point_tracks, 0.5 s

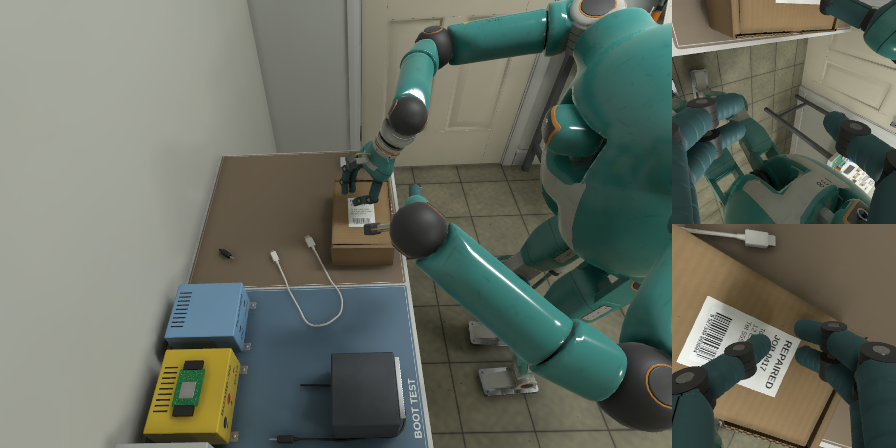R 40 -69 928, -40 56 72, -48 -80 36, 17, tips 0 -18 146, 12 16 146, -12 16 146. L 149 -6 752, 19 -6 98, -6 -100 -5, 59, tips 0 39 145, 12 -38 147, -12 -38 146. Base. Camera 763, -5 -65 -76
0: (377.7, 157.0, 0.842)
1: (356.5, 199.2, 0.922)
2: (348.6, 186.6, 0.935)
3: (0.000, -0.018, 0.146)
4: (0.012, 0.016, 0.146)
5: (-0.012, 0.016, 0.146)
10: (416.1, 223.6, 0.634)
11: (414.5, 198.2, 0.750)
12: (416.8, 241.1, 0.753)
13: (0.000, 0.039, 0.145)
14: (0.012, -0.038, 0.147)
15: (-0.012, -0.038, 0.146)
base: (0.000, 0.000, 0.000)

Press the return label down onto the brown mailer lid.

0: (407.0, 113.2, 0.833)
1: (388.1, 166.7, 0.906)
2: (369.9, 140.5, 0.935)
3: (0.000, -0.039, 0.145)
4: (0.012, 0.038, 0.146)
5: (-0.012, 0.038, 0.146)
10: (416.4, 223.5, 0.634)
11: (414.7, 198.0, 0.750)
12: (417.1, 241.2, 0.753)
13: (0.000, 0.039, 0.146)
